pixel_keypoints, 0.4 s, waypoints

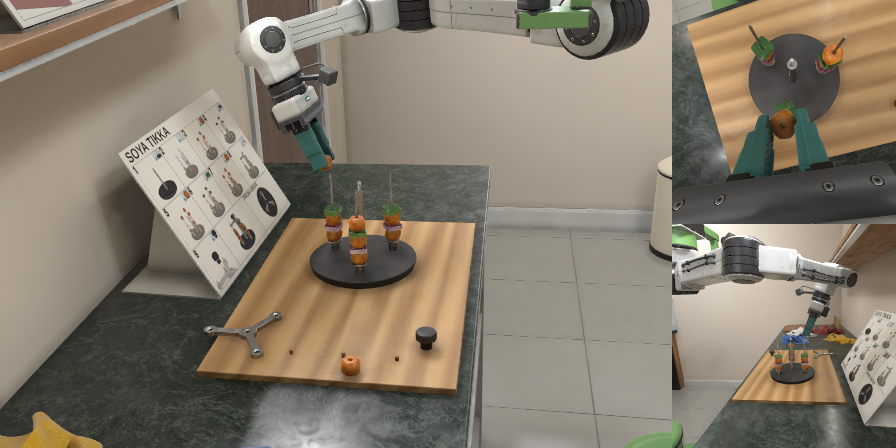R -25 -116 1415, 43 87 26, -30 40 -86, 26. Base. Camera 1494, -6 -91 -41

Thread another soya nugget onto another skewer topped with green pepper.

R460313498493397498487409501 B500500500
